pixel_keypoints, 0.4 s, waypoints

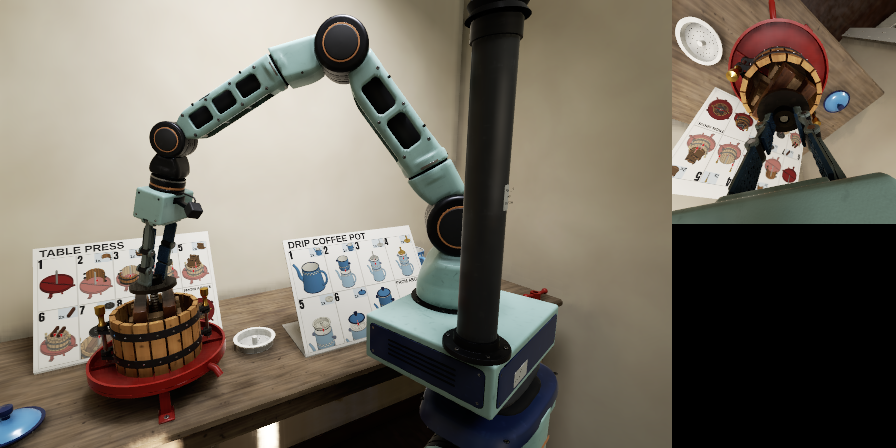R -381 100 727, -27 93 25, -21 19 -96, 33. Base. Camera 481, -1 -98 -19

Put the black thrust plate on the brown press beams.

R328507506322583485316588528 B500500500
